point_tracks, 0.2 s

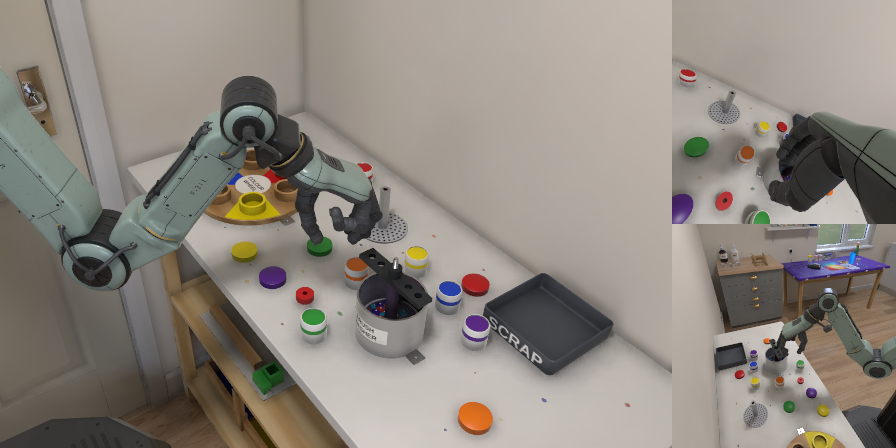R -2 12 1004, -3 79 61, 97 -13 22, 35, tips 20 29 148, 30 83 149, 8 84 149, -14 48 79. Base. Camera 796, 2 -79 -61
0: (335.9, 164.9, 0.931)
1: (316.0, 233.4, 0.998)
2: (350.7, 228.5, 1.010)
3: (0.020, 0.029, 0.148)
4: (0.030, 0.083, 0.149)
5: (0.008, 0.084, 0.149)
6: (-0.014, 0.048, 0.079)
base: (0.000, 0.000, 0.000)

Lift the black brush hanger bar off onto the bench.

0: (362.0, 159.2, 0.901)
1: (340.9, 229.7, 0.970)
2: (375.5, 225.9, 0.979)
3: (0.020, 0.033, 0.148)
4: (0.030, 0.082, 0.150)
5: (0.008, 0.081, 0.149)
6: (-0.014, 0.049, 0.078)
